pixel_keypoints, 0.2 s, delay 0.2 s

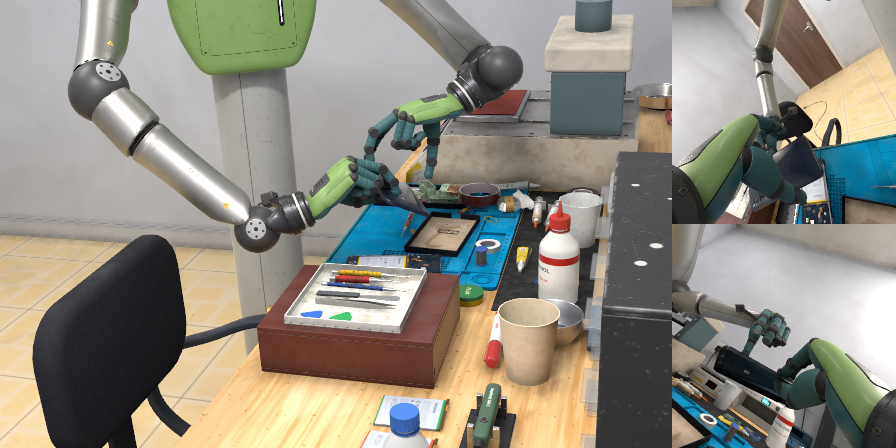R 88 -55 1425, 95 19 26, 27 -91 -31, 0, tips 15 39 123, 23 48 125, 6 49 125, -10 43 56, -22 42 51. L 106 -101 1483, -30 92 24, 94 24 24, 90, tips 15 6 124, 24 -100 125, 6 -100 125, -10 -41 66, -21 -39 60. Camera 644, -7 -92 -38

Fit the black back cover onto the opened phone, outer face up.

R483424500552458501556437500t506536479i494481490m498482489r500500500l501499501 L590319502590434502533403502t500500500i500500500m500500500r500500500l500500500
